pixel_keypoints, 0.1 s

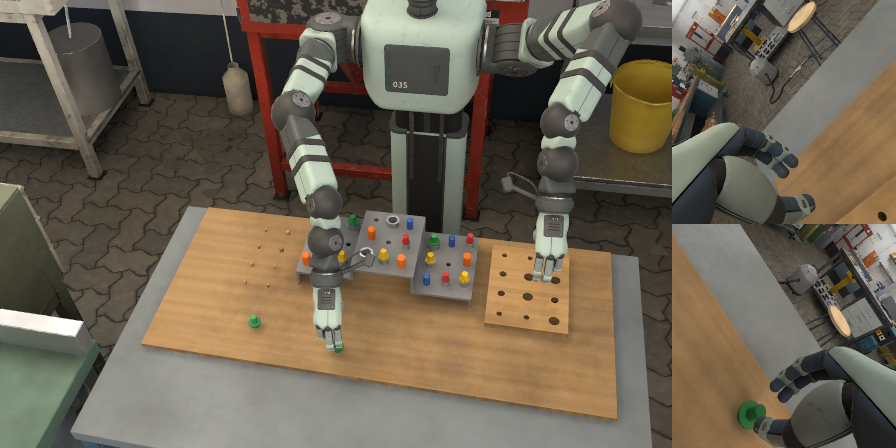R -1 224 1457, 7 70 71, -6 72 -69, 24, tips 13 21 104, 20 58 105, 6 58 106, -8 34 56. L 380 83 1358, 7 70 71, 14 -71 69, 26, tips 12 -19 104, 20 -58 105, 5 -59 105, -8 -34 55. Base. Camera 2103, -7 -70 -71

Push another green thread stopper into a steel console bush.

R494612503499655501499679504t500501500i500499500m500498500r499500500 L710498500701549501702581499t500500500i500499500m500501500r500500500 B500500500
